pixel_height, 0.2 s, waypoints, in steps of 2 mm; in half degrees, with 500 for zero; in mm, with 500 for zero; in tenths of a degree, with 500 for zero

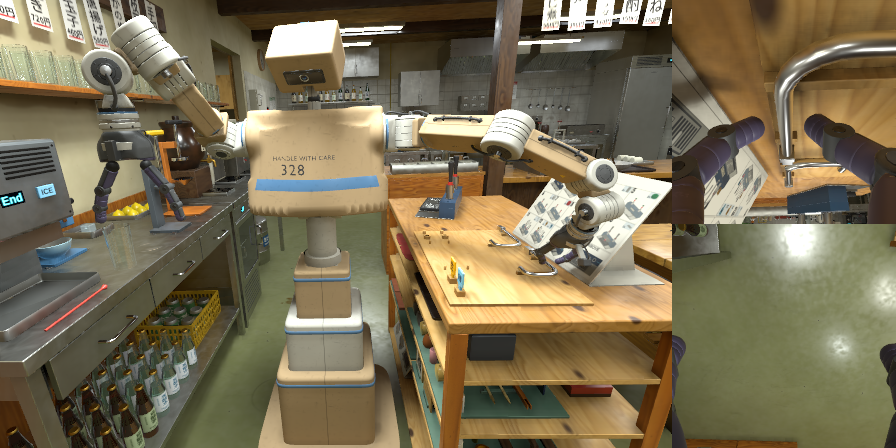R -362 156 596, 0 100 0, 100 0 -3, 126, tips 0 -74 146, 0 74 147. L 583 403 873, 3 80 60, -100 0 5, 26, tips 0 22 146, 0 -21 147. Base. Camera 1296, -1 30 95, 100 4 0

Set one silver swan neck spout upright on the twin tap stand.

R139214570t500500500i500500500 L550263441503500500499t500501500i500500500 B500500500
